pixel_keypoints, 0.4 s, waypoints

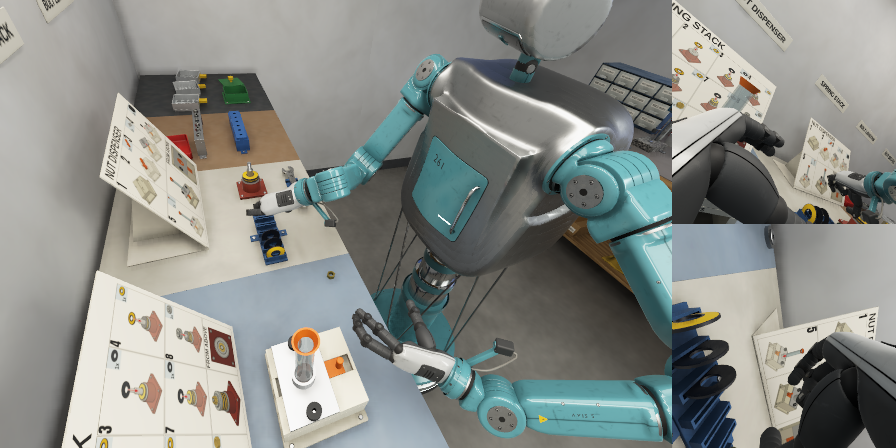R -184 -33 799, -46 13 88, -87 15 -48, 33, tips 15 14 109, 15 80 110, 6 44 74. L 94 160 552, -40 -62 68, 88 -4 47, 96, tips 15 12 123, 21 -106 124, 4 -106 125. Base. Camera 641, 10 -72 -69

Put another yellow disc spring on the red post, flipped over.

R446502511444504513422505511t500500500i500500501m501500501 L588721500 B500500500
